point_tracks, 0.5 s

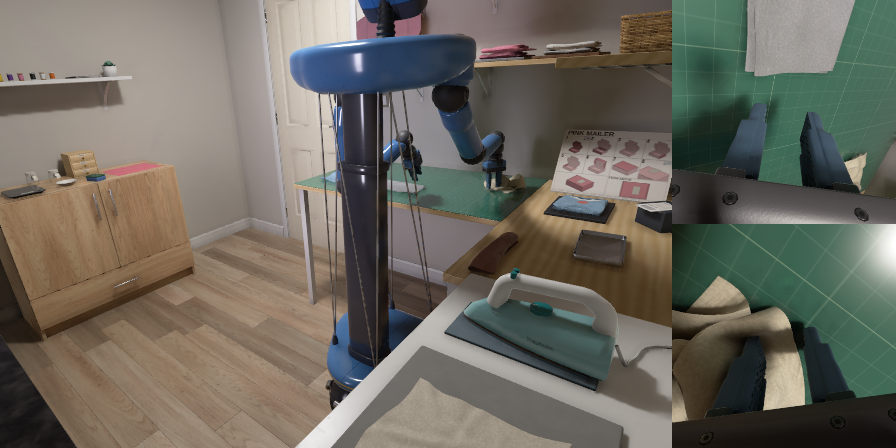R 756 -185 1910, 9 93 36, -99 12 -6, 35. L 381 -230 1876, 38 62 69, 50 -76 42, 32. Base. Camera 1380, -6 -93 -36
0: (493.5, 159.9, 1.867)
1: (497.7, 183.8, 1.912)
2: (486.7, 185.1, 1.908)
10: (409.4, 155.5, 1.794)
11: (417.9, 170.4, 1.887)
12: (413.4, 178.2, 1.866)
base: (0.000, 0.000, 0.000)

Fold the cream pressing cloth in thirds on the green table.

0: (493.2, 162.8, 1.872)
1: (497.4, 186.7, 1.917)
2: (486.4, 188.0, 1.914)
10: (409.3, 155.5, 1.794)
11: (417.9, 170.4, 1.887)
12: (413.4, 178.2, 1.865)
